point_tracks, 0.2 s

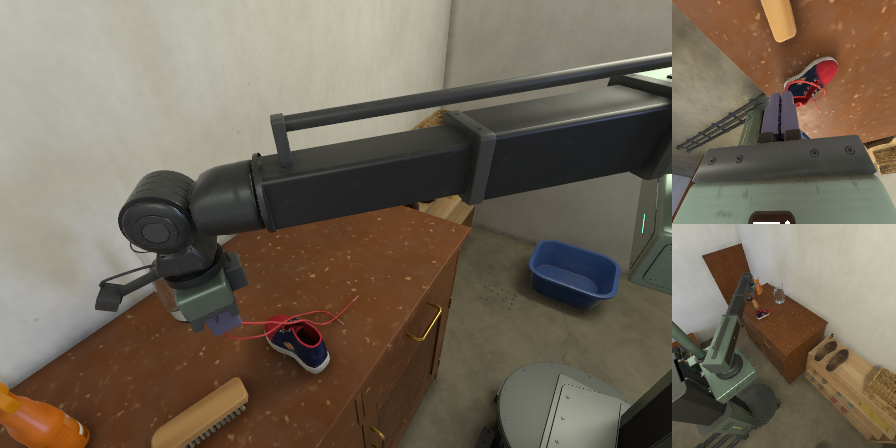R -151 131 432, 11 79 61, -45 -50 74, 1. Camera 724, -10 -79 -61
0: (190.0, 255.2, 0.360)
1: (225.9, 324.5, 0.424)
2: (222.9, 313.3, 0.440)

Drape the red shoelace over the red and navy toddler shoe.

0: (195.5, 265.3, 0.369)
1: (229.6, 331.2, 0.435)
2: (226.7, 320.6, 0.449)
